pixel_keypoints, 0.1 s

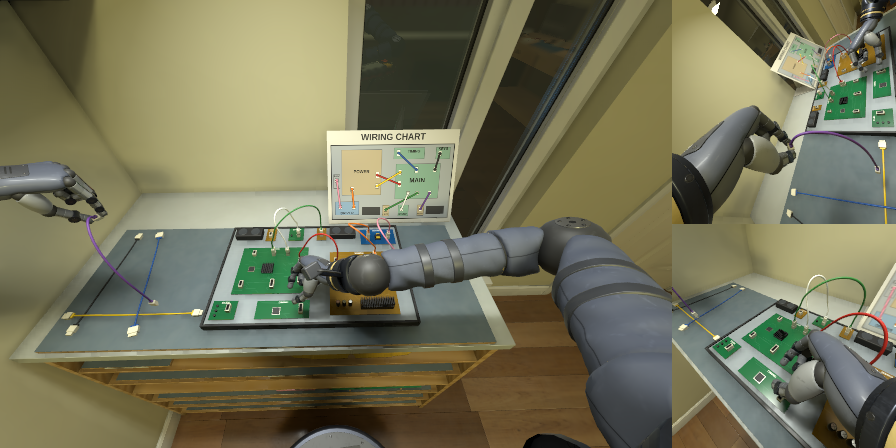R -97 155 585, -55 72 43, -37 -67 65, 14, tips 15 27 124, 15 67 125, 7 44 74, -10 40 66, -21 39 60. L -466 -21 486, 12 51 86, -75 61 -26, 1, tips 17 -35 124, 18 -57 127, 6 -45 63, -10 -43 56, -22 -41 51. Base. Camera 626, 0 -70 -71

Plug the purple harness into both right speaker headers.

R484547500459606504455592496t500500500i500500500m500500500l500500500 L174401444244480447253473448t502481493i501521492m500500500r500500500l501501501 B500500500
